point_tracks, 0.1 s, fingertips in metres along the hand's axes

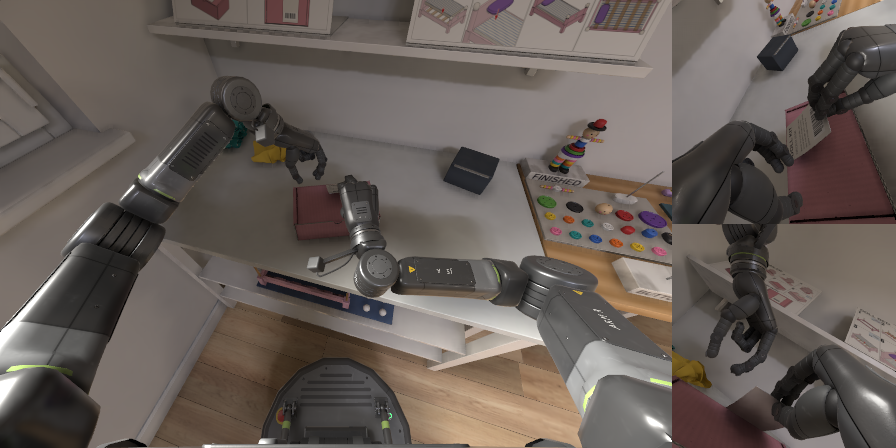R 21 -77 537, -12 -36 93, -9 -92 -37, 0, tips 15 41 123, 23 51 125, 6 51 125, -10 43 56, -22 42 51. L -70 -120 565, 3 65 76, -90 35 -26, 29, tips 15 -25 124, 23 -69 125, 6 -69 126, -10 -40 66, -21 -39 60. Base. Head 0 46. Camera 513, 0 -61 -79
0: (353.6, 205.0, 0.426)
1: (344.1, 194.6, 0.541)
2: (343.5, 186.4, 0.533)
3 thumb: (0.015, 0.041, 0.123)
4 index: (0.023, 0.051, 0.125)
5 middle: (0.006, 0.051, 0.125)
6 ring: (-0.010, 0.043, 0.056)
7 little: (-0.022, 0.042, 0.051)
10: (300.2, 128.6, 0.473)
11: (297.8, 177.9, 0.558)
12: (316.2, 172.1, 0.571)
13 thumb: (0.015, -0.025, 0.124)
14 index: (0.023, -0.069, 0.125)
15 middle: (0.006, -0.069, 0.126)
16 ring: (-0.010, -0.040, 0.066)
17 little: (-0.021, -0.039, 0.060)
base: (0.000, 0.000, 0.000)
head: (-0.001, 0.798)

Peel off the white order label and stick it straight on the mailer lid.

0: (353.9, 210.2, 0.430)
1: (344.5, 198.9, 0.545)
2: (343.8, 190.8, 0.537)
3 thumb: (0.015, 0.053, 0.119)
4 index: (0.021, 0.044, 0.122)
5 middle: (0.006, 0.044, 0.121)
6 ring: (-0.011, 0.043, 0.056)
10: (313.9, 129.4, 0.479)
11: (308.2, 176.3, 0.568)
12: (326.7, 171.4, 0.579)
13 thumb: (0.015, -0.024, 0.125)
14 index: (0.024, -0.069, 0.126)
15 middle: (0.006, -0.070, 0.126)
